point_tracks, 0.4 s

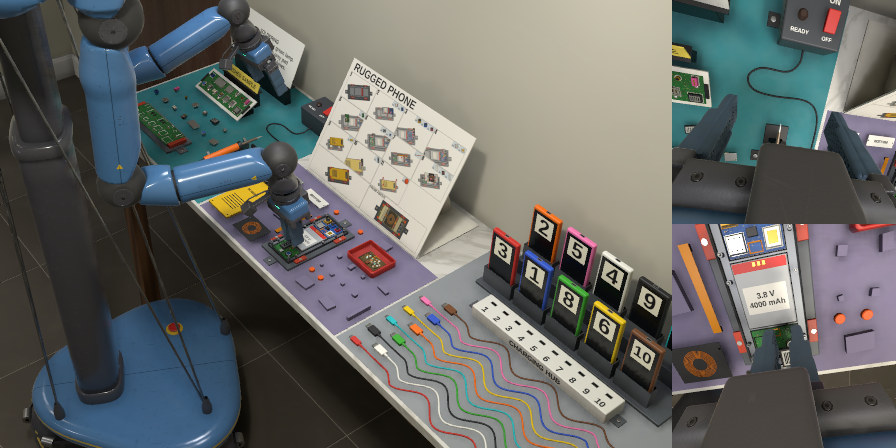R -93 28 2111, 10 72 69, 61 50 -61, 16. L -167 -353 2383, 32 64 70, 60 43 -67, 94. Base. Camera 2235, 0 -76 -65
0: (285.4, 195.8, 2.028)
1: (288.1, 231.7, 2.122)
2: (297.6, 240.0, 2.100)
10: (249.7, 44.0, 2.299)
11: (281.1, 88.8, 2.345)
12: (255.6, 73.8, 2.421)
base: (0.000, 0.000, 0.000)

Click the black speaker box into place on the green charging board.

0: (280.3, 194.8, 2.059)
1: (284.8, 231.6, 2.149)
2: (289.9, 236.3, 2.137)
10: (249.9, 44.0, 2.299)
11: (281.3, 88.9, 2.344)
12: (255.8, 73.9, 2.421)
